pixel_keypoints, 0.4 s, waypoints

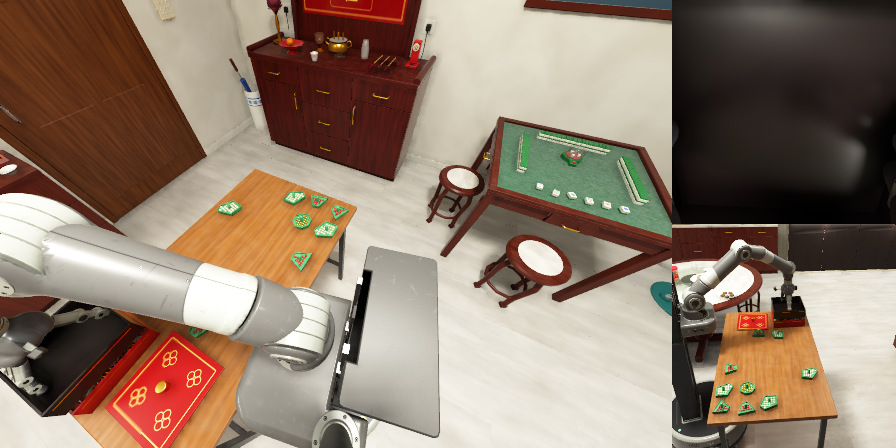R -729 333 617, 0 59 81, -43 73 -53, 152, tips 0 -93 175, 30 96 176, 0 96 176, -30 96 175. Base. Head -76 53. Camera 812, 0 -60 -80

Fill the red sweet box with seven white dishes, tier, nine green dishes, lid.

R189669510268636508203732509t500473483i500514492m500516491r500516491 B500500500
